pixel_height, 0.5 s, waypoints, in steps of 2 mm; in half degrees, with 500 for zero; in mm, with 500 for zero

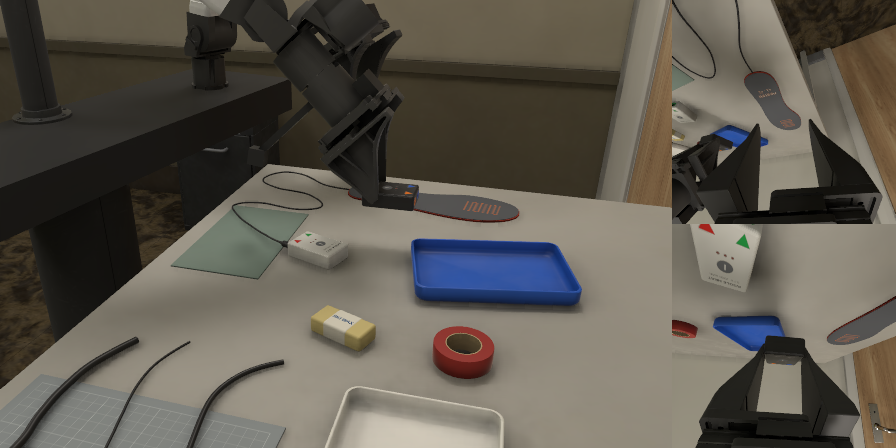R 46 290 718, 67 72 -17, 27 -2 96, 41. L 31 239 959, 42 85 -32, 58 1 81, 56. Camera 1129, 0 43 90, 100 0 0

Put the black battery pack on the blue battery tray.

R431226410499483503490 L355099445500500500500
